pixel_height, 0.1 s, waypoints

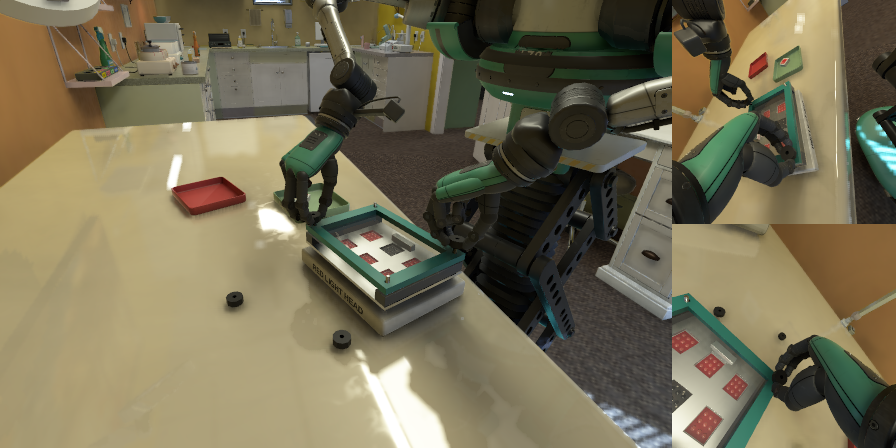R -36 279 556, 0 100 1, -72 0 -69, 16, tips 17 31 123, 24 62 124, 6 62 124, -10 42 56, -22 42 51. L 180 276 472, 0 100 1, 77 0 -64, 16, tips 15 -31 123, 24 -63 125, 6 -61 124, -10 -42 56, -22 -42 51. Base. Camera 380, 0 47 88, 100 -1 0

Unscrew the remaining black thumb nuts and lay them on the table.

R304212110499491499485t501523492i497492497m499490496r500500500l501499501 L445236115500501500486t503478492i498514495m500507497r500500500l500500500 B500500500
